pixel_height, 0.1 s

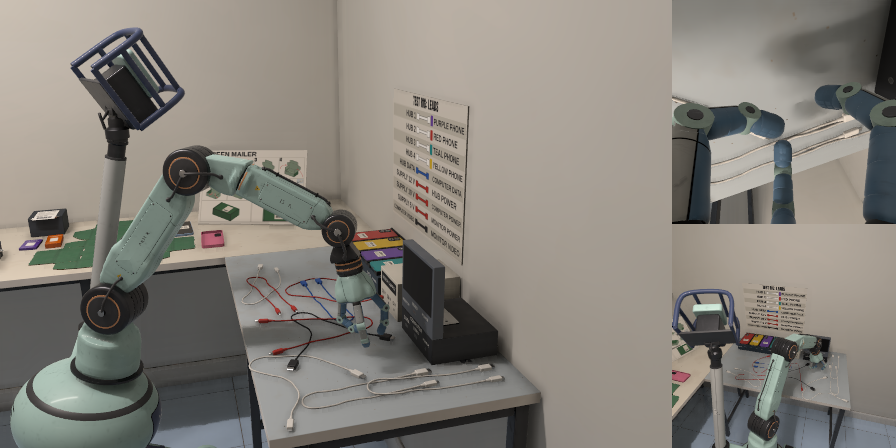R 52 651 1237, 21 97 -13, 82 -25 -51, 40, tips 0 -9 126, 33 18 145, -33 18 144. Base. Camera 710, -1 30 95, 100 2 0

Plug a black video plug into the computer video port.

R374323060501482501505t500484507i496498490m504498490 B500500500
